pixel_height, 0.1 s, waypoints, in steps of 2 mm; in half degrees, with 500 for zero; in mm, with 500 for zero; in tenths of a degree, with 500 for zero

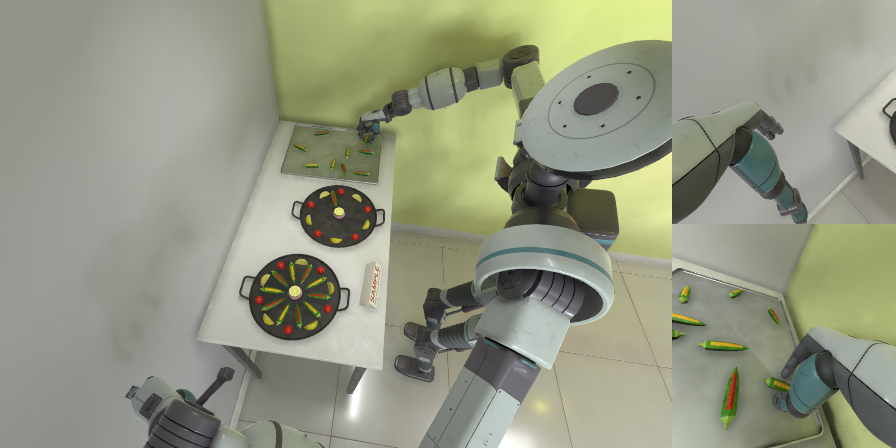R 179 1040 1229, -9 99 -9, -82 -2 57, 16, tips 21 33 153, 23 83 155, 9 54 93. L -301 775 70, 0 100 0, 93 0 -37, 119, tips 21 13 152, 30 -130 154, 6 -130 154. Base. Camera 1925, 3 82 57, 100 -3 0

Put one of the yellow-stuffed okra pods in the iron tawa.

R365137442500500500492t500506500i501494500m500500499 L179403575500500500500 B500500500
